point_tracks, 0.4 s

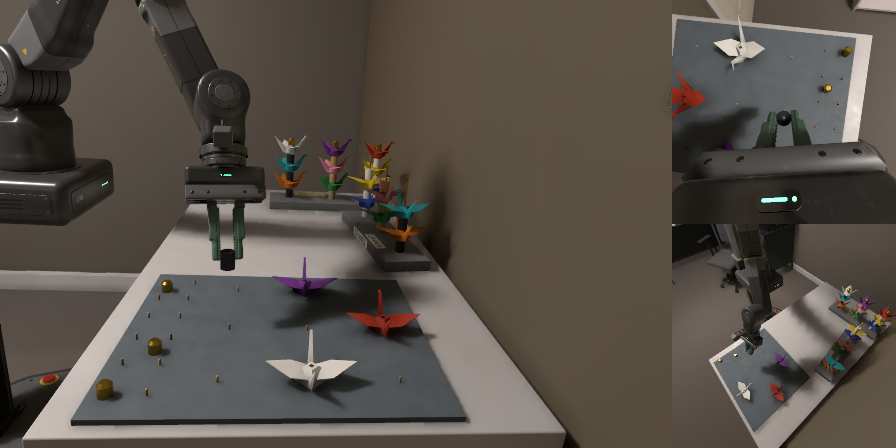R -156 40 680, 6 99 -11, -95 3 -31, 20. Base. Camera 381, 7 -95 -31
0: (223.4, 168.7, 0.693)
1: (240.4, 250.0, 0.686)
2: (212.3, 251.3, 0.674)
base: (0.000, 0.000, 0.000)

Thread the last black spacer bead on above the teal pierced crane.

0: (271.1, 145.9, 0.751)
1: (288.4, 219.9, 0.750)
2: (276.9, 221.2, 0.739)
